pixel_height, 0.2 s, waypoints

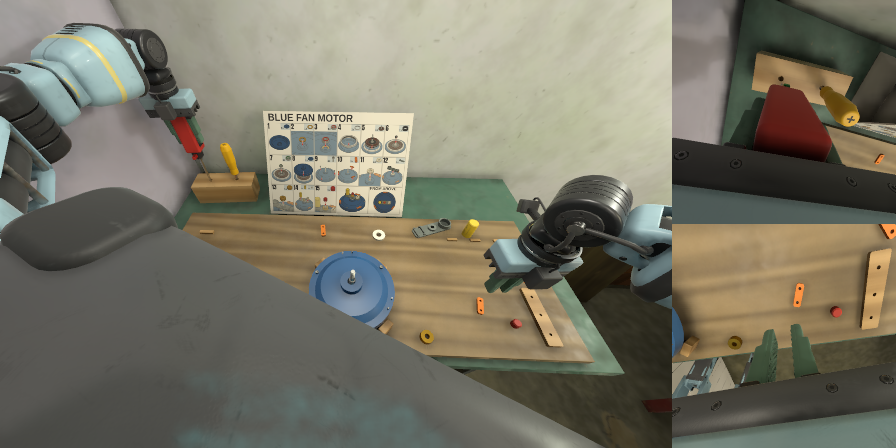R 309 427 206, -1 100 0, 100 1 3, 17. L -407 356 613, 1 100 5, 100 -1 5, 42. Base. Camera 575, 0 76 64, 100 0 0

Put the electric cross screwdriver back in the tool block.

R495282147500500500500 L189137217499500500491 B500500500
